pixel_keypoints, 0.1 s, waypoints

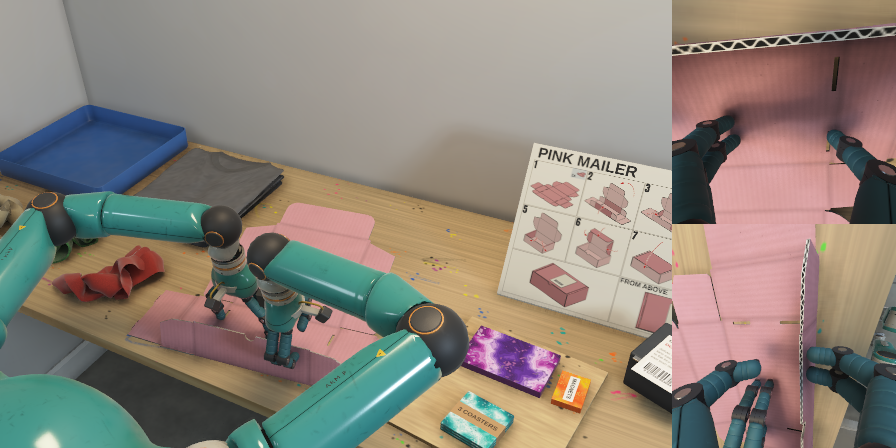R -69 208 1277, 12 68 72, -34 71 -61, 43, tips 0 -31 129, 12 30 130, -12 29 132. L -172 185 1386, 9 77 63, -88 -23 41, 98, tips 0 57 145, 12 -61 146, -12 -57 147. Base. Camera 954, -4 -82 -57

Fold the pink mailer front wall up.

R441633486460672486448714489t500500500i500499500m500499499 L397582506384638504433664506t500500501i500504501m500500500 B500500500
